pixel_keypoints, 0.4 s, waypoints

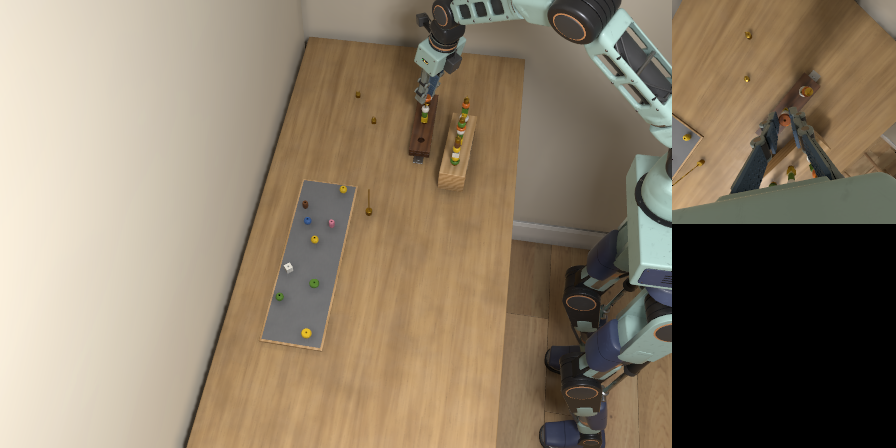R 212 -311 1828, -10 44 89, 72 -58 37, 20. Base. Camera 1468, -3 -56 -83

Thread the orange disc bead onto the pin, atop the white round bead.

R598264510583316510592305509
